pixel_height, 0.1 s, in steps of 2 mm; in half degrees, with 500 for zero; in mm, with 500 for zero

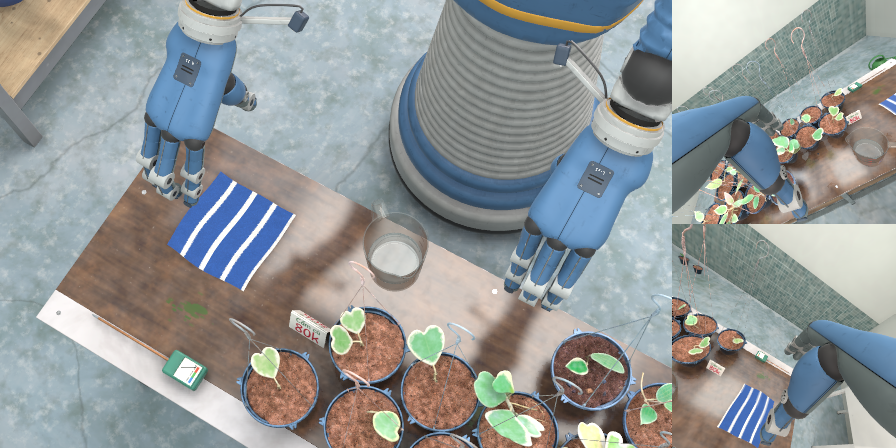R -254 1248 607, 0 100 0, -51 0 -86, 154, tips 26 -17 196, 37 167 199, 7 168 200, -22 168 194. L 252 1242 449, 0 100 0, 51 0 86, 154, tips 26 17 196, 37 -167 198, 7 -168 200, -22 -169 194. Camera 2351, -5 93 35, 100 5 0

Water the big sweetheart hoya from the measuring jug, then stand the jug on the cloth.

R215145552 L545232553498501499500
